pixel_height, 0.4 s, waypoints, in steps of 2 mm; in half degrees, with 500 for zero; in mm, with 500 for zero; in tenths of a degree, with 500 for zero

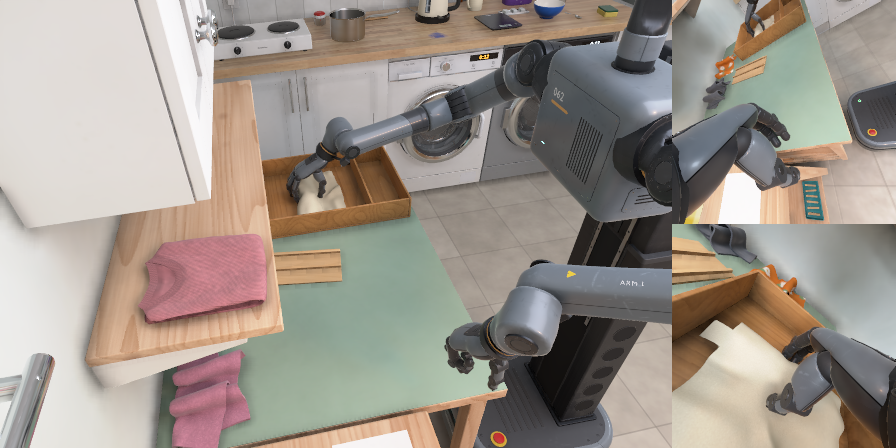R -122 851 1161, -3 100 0, -98 -3 -17, 54, tips 17 13 124, 27 82 125, 6 85 125, -16 86 121. L 216 736 465, 12 98 -17, 57 -21 -80, 43, tips 17 -17 124, 26 -77 125, 6 -76 125, -13 -40 67. Base. Camera 1699, -3 64 77, 100 5 0

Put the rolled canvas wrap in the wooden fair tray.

R308195423501500491468t501522497i499488499m500491499r500497500 L477371481500500500499t500500500i500500500m500500500r500500500 B500500500
